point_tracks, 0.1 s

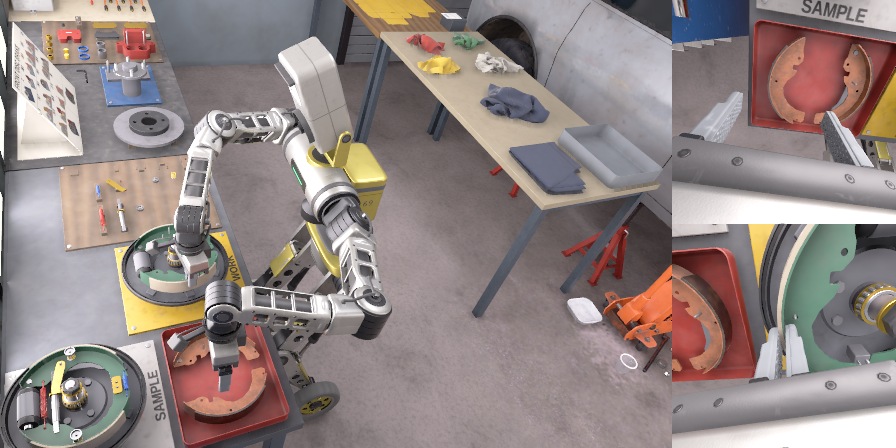R -363 139 1297, -18 71 68, -52 -65 55, 6. L -235 285 1050, -18 71 68, -30 -70 65, 90. Base. Camera 1165, 18 -71 -68
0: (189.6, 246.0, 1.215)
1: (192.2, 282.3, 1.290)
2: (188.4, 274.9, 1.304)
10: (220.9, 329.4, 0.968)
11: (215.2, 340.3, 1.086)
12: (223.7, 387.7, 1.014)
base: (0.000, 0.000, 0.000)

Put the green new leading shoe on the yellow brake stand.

0: (189.6, 247.2, 1.218)
1: (191.7, 282.5, 1.294)
2: (188.8, 276.7, 1.305)
10: (220.9, 329.4, 0.968)
11: (215.2, 340.3, 1.086)
12: (223.7, 387.6, 1.014)
